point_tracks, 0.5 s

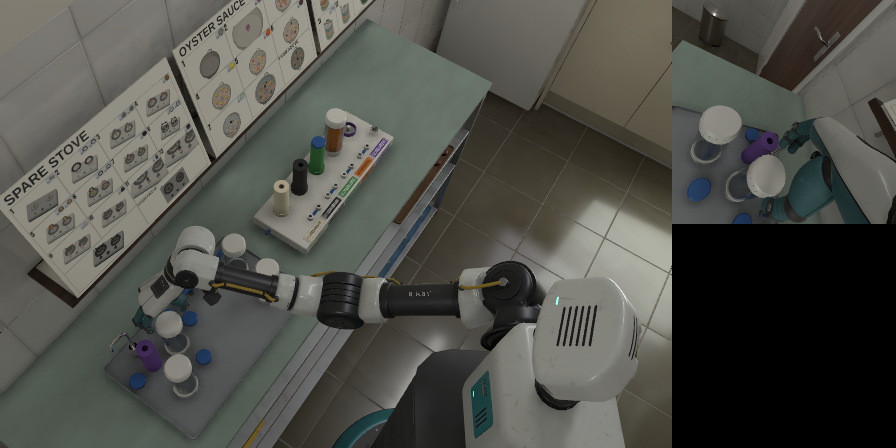R -374 206 1360, -8 51 86, -82 45 -34, 66, tips 15 6 124, 24 87 125, 6 87 125, -10 40 66, -21 39 60. Base. Camera 1485, 8 -51 -86
0: (156.0, 294.0, 1.257)
1: (183.0, 306.5, 1.375)
2: (147.2, 326.1, 1.345)
3: (0.015, 0.006, 0.124)
4: (0.024, 0.087, 0.125)
5: (0.006, 0.087, 0.125)
6: (-0.010, 0.040, 0.066)
7: (-0.021, 0.039, 0.060)
base: (0.000, 0.000, 0.000)

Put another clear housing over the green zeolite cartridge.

0: (158.2, 299.7, 1.282)
1: (184.6, 311.6, 1.399)
2: (149.4, 330.9, 1.370)
